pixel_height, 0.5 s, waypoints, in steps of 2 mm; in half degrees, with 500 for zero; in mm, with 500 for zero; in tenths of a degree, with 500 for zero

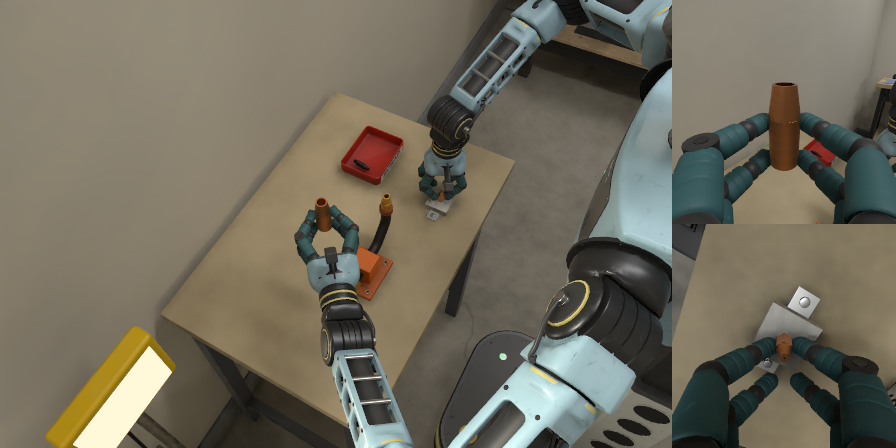R 165 1072 767, 0 100 0, -100 0 1, 11, tips 18 -13 131, 19 14 131, -19 13 131, -19 -13 131. L -70 856 553, -16 0 99, 99 0 16, 19, tips 19 18 130, 19 -17 130, -19 -17 130, -19 18 130. Base. Camera 1904, -5 84 54, 100 6 0

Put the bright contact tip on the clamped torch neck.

R440184423500500500489t500521488i500469481m500469482r500531482 L323220524500500500485t500475489i499540472m499541470r499460473 B500500500
